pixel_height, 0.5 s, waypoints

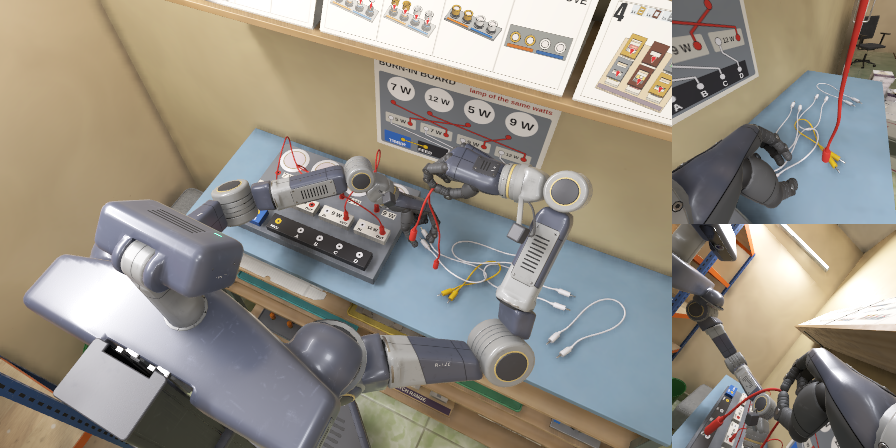R 102 780 584, -57 76 30, -67 -65 36, 0, tips 18 38 107, 19 51 108, 7 45 63, -10 43 56, -22 42 51. L 107 1108 667, 15 85 -51, -94 -3 -34, 24, tips 15 -27 124, 24 -66 125, 6 -66 125, -10 -40 66, -22 -39 60. Base. Camera 1202, -8 83 55, 100 9 0

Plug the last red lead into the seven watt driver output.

R431185422500500500501t501508495i502492495m500500500r500500500l501499501 L432253095496501501499t499499499i500499500m500501500r500500500l500500500 B500500500
